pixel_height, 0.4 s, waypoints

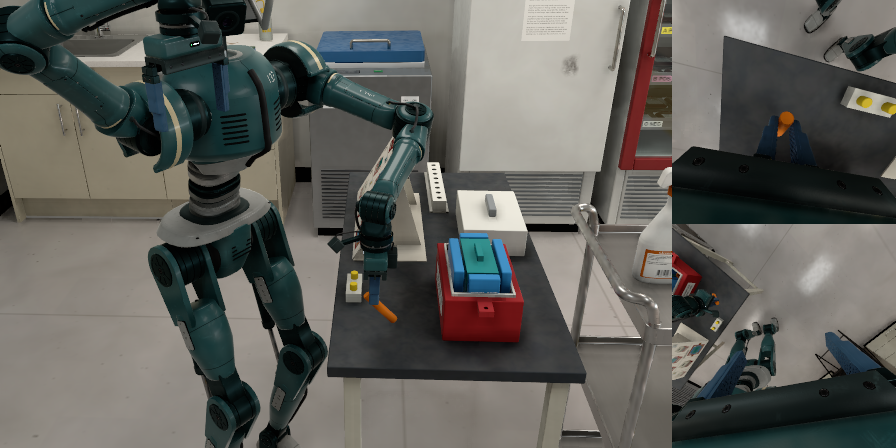R -225 309 976, 0 100 0, -63 0 -78, 110. L 64 787 1183, -2 100 0, 5 0 100, 17. Base. Camera 880, -1 46 89, 100 2 0

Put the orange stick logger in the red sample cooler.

R192112571 L374294100502500535494 B500500500
